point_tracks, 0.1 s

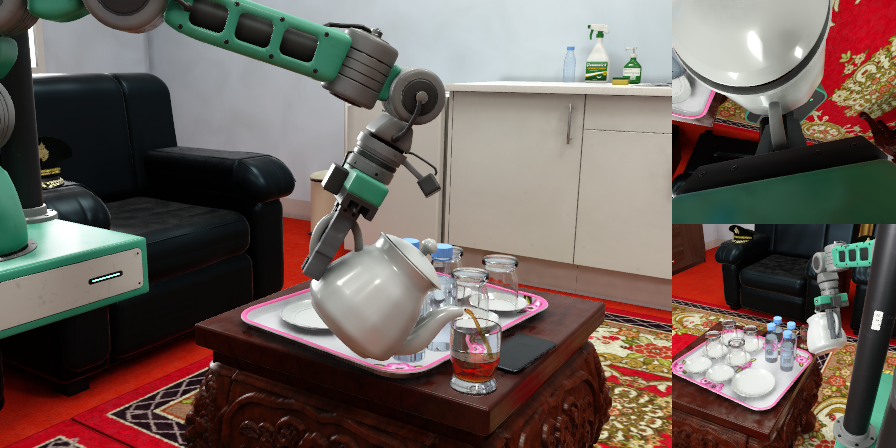R -30 58 975, -49 86 13, 12 21 -97, 12. Camera 455, 0 -98 -22
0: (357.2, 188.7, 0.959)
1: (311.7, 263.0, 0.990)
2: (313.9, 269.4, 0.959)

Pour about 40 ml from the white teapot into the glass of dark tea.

0: (356.0, 185.3, 0.958)
1: (313.2, 262.1, 0.984)
2: (314.6, 266.1, 0.965)
